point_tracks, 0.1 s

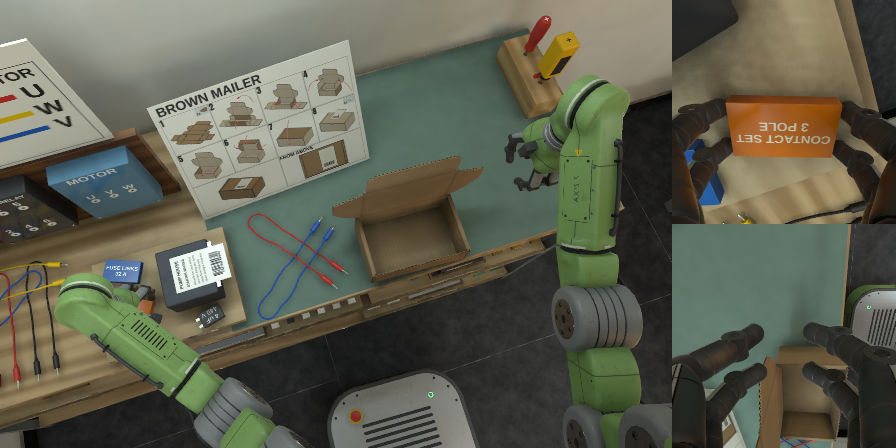R 365 -111 952, -2 23 97, 26 94 -21, 30, tips 18 -23 147, 18 23 147, -18 23 146, -18 -23 146. L -425 202 1039, -6 30 95, -18 94 -31, 84, tips 18 50 147, 18 -51 147, -18 -50 147, -18 49 147. Base. Camera 1092, 0 -31 -95
0: (550.5, 142.1, 0.835)
1: (518.6, 154.4, 0.957)
2: (527.3, 177.9, 0.946)
3: (0.018, -0.023, 0.147)
4: (0.018, 0.023, 0.147)
5: (-0.018, 0.023, 0.146)
6: (-0.018, -0.023, 0.146)
10: (113.7, 311.1, 0.925)
11: (127.0, 343.2, 1.023)
12: (141.8, 294.2, 1.055)
13: (0.018, 0.050, 0.147)
14: (0.018, -0.051, 0.147)
15: (-0.018, -0.050, 0.147)
16: (-0.018, 0.049, 0.147)
base: (0.000, 0.000, 0.000)

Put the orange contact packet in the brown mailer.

0: (550.6, 142.1, 0.835)
1: (518.6, 154.3, 0.957)
2: (527.4, 177.9, 0.947)
3: (0.019, -0.024, 0.146)
4: (0.018, 0.024, 0.146)
5: (-0.018, 0.024, 0.147)
6: (-0.018, -0.024, 0.146)
10: (113.6, 311.0, 0.924)
11: (128.1, 339.0, 1.025)
12: (140.5, 298.1, 1.052)
13: (0.018, 0.044, 0.147)
14: (0.018, -0.033, 0.147)
15: (-0.018, -0.036, 0.147)
16: (-0.018, 0.034, 0.147)
